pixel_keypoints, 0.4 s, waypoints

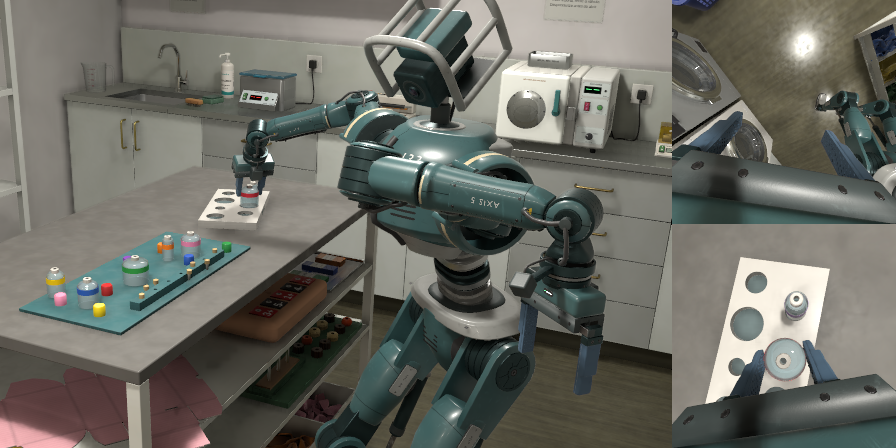R -250 -96 2267, -19 71 67, 93 -9 36, 52. L 292 187 1058, -4 95 32, -39 -31 87, 110. Base. Camera 706, 4 -95 -32

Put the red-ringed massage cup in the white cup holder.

R418406502403456503423453501 L726583500 B500500500
